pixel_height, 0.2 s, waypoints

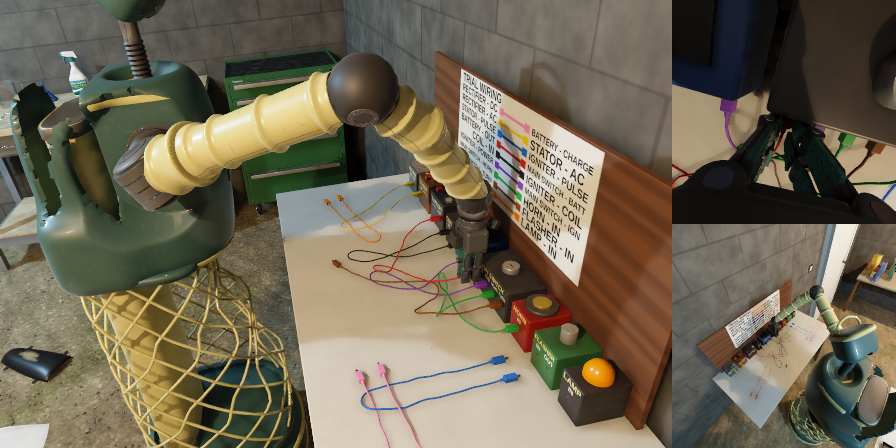R 275 793 1036, 1 100 1, 17 1 -99, 13. Base. Camera 850, -4 51 86, 100 9 0

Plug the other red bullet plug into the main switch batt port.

R468272057500500500517 B500500500
